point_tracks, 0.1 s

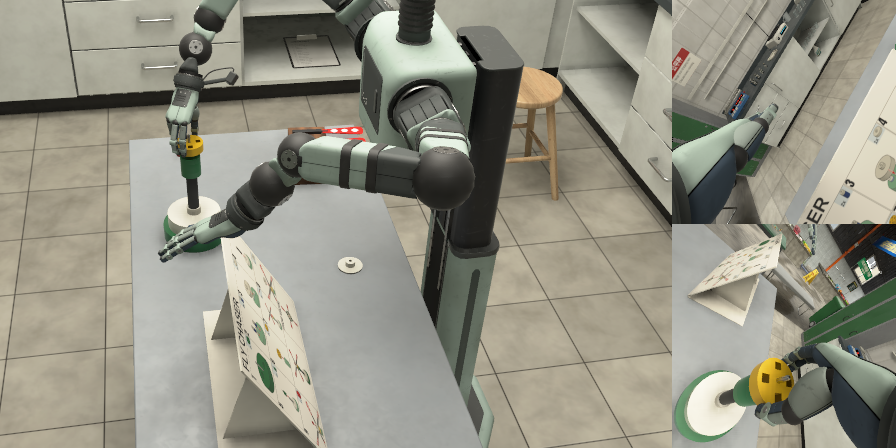R -321 -176 1908, -3 79 62, -30 58 -75, 54, tips 13 7 105, 20 74 105, 5 72 105, -9 36 47. L -203 62 1494, -4 79 61, 100 7 -2, 25, tips 47 -87 62, 23 -120 82, 3 -129 85, -15 -122 82. Base. Camera 1292, 4 -79 -61
0: (182.3, 93.3, 1.834)
1: (193.9, 133.3, 1.936)
2: (179.2, 150.8, 1.880)
3: (0.013, 0.007, 0.105)
4: (0.020, 0.074, 0.105)
5: (0.005, 0.072, 0.105)
6: (-0.009, 0.036, 0.047)
10: (212.4, 202.5, 1.421)
11: (228.5, 260.5, 1.493)
12: (202.2, 258.6, 1.494)
13: (0.047, -0.087, 0.062)
14: (0.023, -0.120, 0.082)
15: (0.003, -0.129, 0.085)
16: (-0.015, -0.122, 0.082)
base: (0.000, 0.000, 0.000)

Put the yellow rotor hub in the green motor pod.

0: (182.7, 98.2, 1.841)
1: (192.7, 139.4, 1.937)
2: (181.0, 153.5, 1.893)
3: (0.014, 0.018, 0.104)
4: (0.020, 0.068, 0.106)
5: (0.005, 0.066, 0.104)
10: (212.6, 202.5, 1.421)
11: (228.5, 260.5, 1.493)
12: (202.4, 258.6, 1.494)
16: (-0.015, -0.121, 0.082)
